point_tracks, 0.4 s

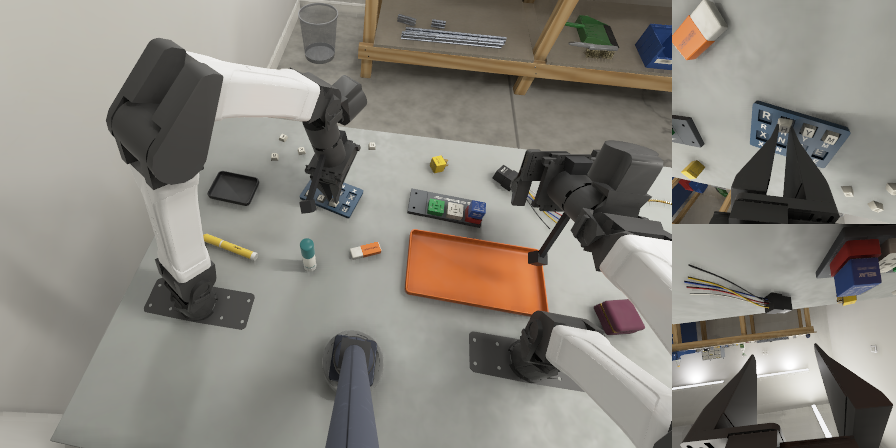R 378 -71 647, 7 -53 85, -100 -2 7, 75. L -7 -56 734, 21 46 86, -89 -27 36, 14. Camera 629, 0 -51 -86
0: (565.4, 218.1, 0.545)
1: (559.6, 186.0, 0.644)
2: (507.8, 185.3, 0.650)
10: (317.4, 163.1, 0.630)
11: (324.8, 195.1, 0.740)
12: (338.8, 198.9, 0.728)

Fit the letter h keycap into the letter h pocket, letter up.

10: (317.2, 163.2, 0.631)
11: (324.4, 195.0, 0.741)
12: (337.8, 198.6, 0.730)
